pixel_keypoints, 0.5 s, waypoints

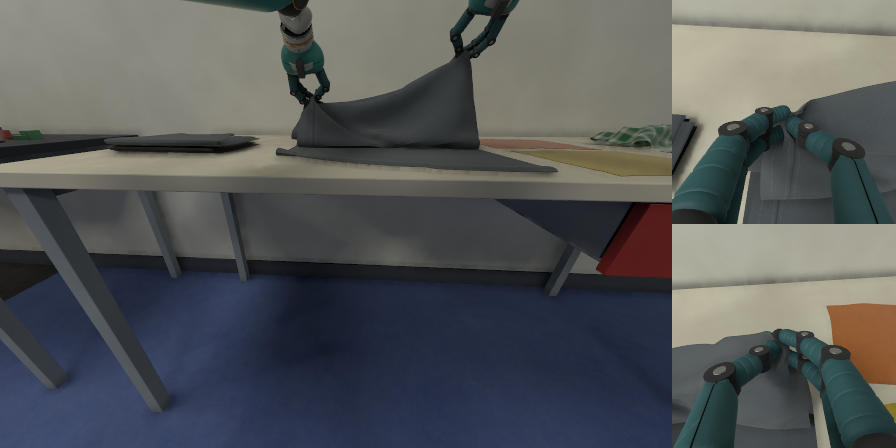R 308 -412 533, 4 20 98, 100 4 -5, 0, tips 0 -11 145, 12 3 148, -12 3 146. L -65 -328 584, 5 21 98, 100 4 -6, 0, tips 0 10 144, 12 -2 147, -12 -3 146. Base. Head 0 26. Camera 881, 0 -90 -44

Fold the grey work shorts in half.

R679169382633263411643263410t500517491i500483491m500487494 L461253430476318446467318446t500489495i500513494m500509496 B500500500
